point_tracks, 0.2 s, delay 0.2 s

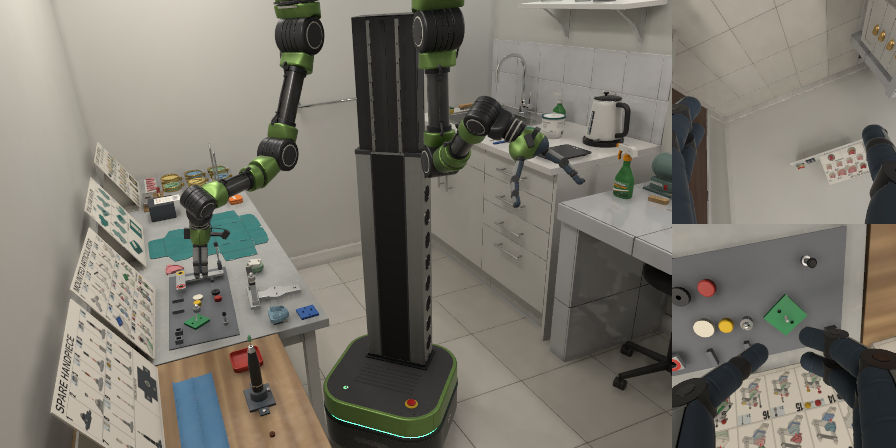R -398 139 1614, -3 97 25, 20 25 -95, 25, tips 0 -22 145, 12 21 146, -12 21 146. L 492 -80 1275, 30 93 -21, 93 -34 -17, 126, tips 0 75 145, 12 -74 147, -12 -74 147. Base. Camera 1705, -8 -91 -40
0: (199.3, 231.0, 1.585)
1: (200.7, 267.6, 1.636)
2: (200.1, 272.7, 1.593)
3: (0.000, -0.022, 0.145)
4: (0.012, 0.021, 0.146)
5: (-0.012, 0.021, 0.146)
10: (526.3, 142.7, 1.300)
11: (576.9, 177.8, 1.263)
12: (515.0, 199.7, 1.287)
13: (0.000, 0.075, 0.145)
14: (0.012, -0.074, 0.147)
15: (-0.012, -0.074, 0.147)
base: (0.000, 0.000, 0.000)

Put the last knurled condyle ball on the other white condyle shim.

0: (185.2, 240.1, 1.603)
1: (187.2, 274.9, 1.660)
2: (199.1, 276.8, 1.642)
4: (0.012, 0.020, 0.146)
10: (526.3, 142.7, 1.300)
11: (577.0, 177.8, 1.263)
12: (515.0, 199.7, 1.287)
